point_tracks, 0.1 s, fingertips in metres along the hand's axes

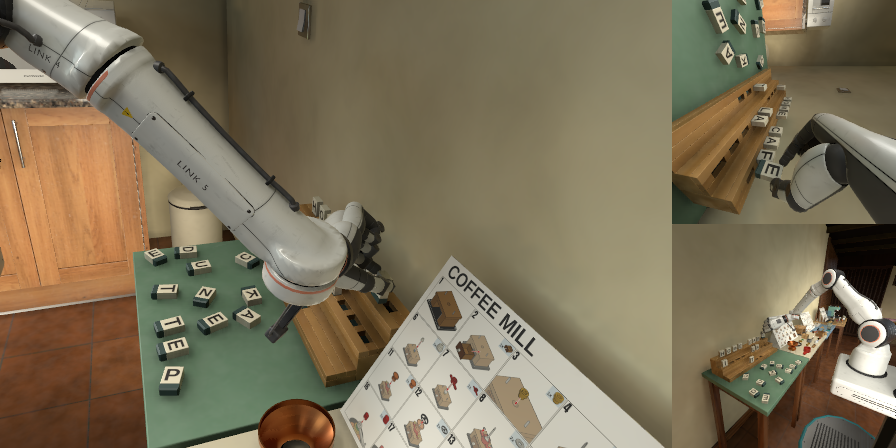R 72 87 838, 67 39 63, -38 -54 75, 12, tips 22 45 176, 22 91 178, 10 64 89, -14 60 80, -31 59 72. Base. Camera 620, 8 -89 -46
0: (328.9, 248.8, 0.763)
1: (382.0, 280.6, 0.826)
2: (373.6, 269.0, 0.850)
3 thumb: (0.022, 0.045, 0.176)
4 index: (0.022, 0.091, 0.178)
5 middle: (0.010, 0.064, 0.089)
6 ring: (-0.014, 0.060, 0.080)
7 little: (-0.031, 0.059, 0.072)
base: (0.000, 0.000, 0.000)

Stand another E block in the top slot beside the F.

0: (329.6, 261.6, 0.766)
1: (387.7, 281.0, 0.829)
2: (382.1, 273.6, 0.844)
3 thumb: (0.022, 0.054, 0.174)
4 index: (0.023, 0.082, 0.176)
5 middle: (0.009, 0.063, 0.089)
6 ring: (-0.014, 0.061, 0.079)
7 little: (-0.030, 0.059, 0.073)
